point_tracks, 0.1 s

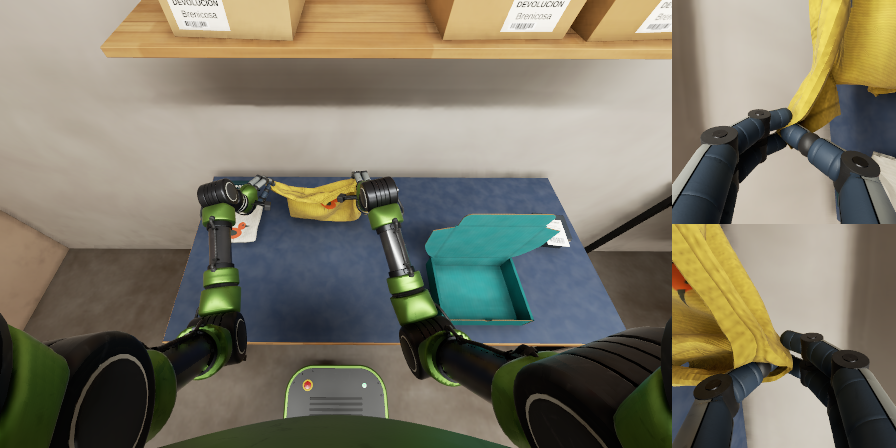R 69 -142 881, -16 -58 80, -5 -81 -59, 0, tips 0 -7 147, 12 6 148, -12 4 148. L -222 -131 921, 40 -51 76, -17 78 60, 0, tips 0 6 143, 12 -2 146, -12 -3 146. Base. Head 0 58. Camera 980, 0 -53 -85
0: (366.2, 197.0, 0.785)
1: (356.9, 180.8, 0.887)
2: (356.8, 175.1, 0.875)
3: (0.000, -0.007, 0.147)
4: (0.012, 0.006, 0.148)
5: (-0.012, 0.004, 0.148)
10: (244.5, 199.4, 0.829)
11: (267.9, 185.9, 0.927)
12: (268.0, 180.6, 0.915)
13: (0.000, 0.006, 0.143)
14: (0.012, -0.002, 0.146)
15: (-0.012, -0.003, 0.146)
base: (0.000, 0.000, 0.000)
head: (0.002, 1.012)

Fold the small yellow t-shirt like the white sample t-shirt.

0: (365.4, 212.0, 0.786)
1: (356.7, 196.2, 0.892)
2: (356.5, 190.6, 0.882)
3: (0.000, 0.013, 0.136)
4: (0.012, -0.011, 0.140)
5: (-0.012, -0.012, 0.140)
10: (245.0, 211.2, 0.829)
11: (268.2, 198.6, 0.930)
12: (268.5, 193.4, 0.919)
13: (0.000, -0.023, 0.124)
14: (0.012, 0.023, 0.130)
15: (-0.012, 0.023, 0.130)
